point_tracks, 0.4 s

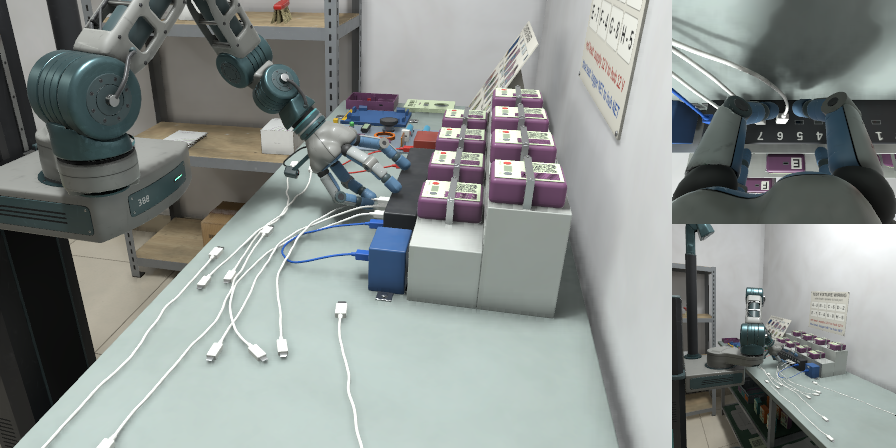R 72 -58 1096, 69 71 14, 65 -70 29, 87, tips 0 -23 158, 28 0 157, 0 83 158, -87 0 158. Base. Camera 1276, -1 -90 -44
0: (329.0, 145.1, 1.079)
1: (355.2, 211.5, 1.081)
2: (391.5, 172.4, 1.111)
3: (0.000, -0.023, 0.158)
4: (0.028, 0.000, 0.157)
5: (0.000, 0.083, 0.158)
6: (-0.087, 0.000, 0.158)
base: (0.000, 0.000, 0.000)

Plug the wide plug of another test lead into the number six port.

0: (328.9, 145.3, 1.079)
1: (356.6, 210.1, 1.082)
2: (390.0, 174.2, 1.110)
3: (0.000, -0.014, 0.158)
4: (0.021, 0.000, 0.158)
6: (-0.087, 0.000, 0.157)
